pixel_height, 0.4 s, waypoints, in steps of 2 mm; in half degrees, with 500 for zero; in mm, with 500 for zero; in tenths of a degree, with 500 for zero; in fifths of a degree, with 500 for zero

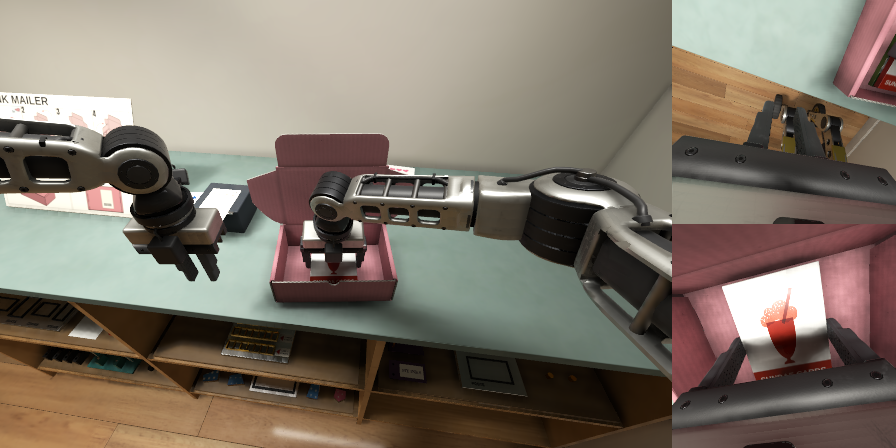R -5 462 368, 0 98 17, 100 0 2, 97. L -220 365 267, 0 100 0, 100 0 0, 26. Base. Head 0 44. Camera 1297, 0 69 72, 100 0 0

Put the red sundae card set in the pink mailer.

R333261416500500500513 L201271466
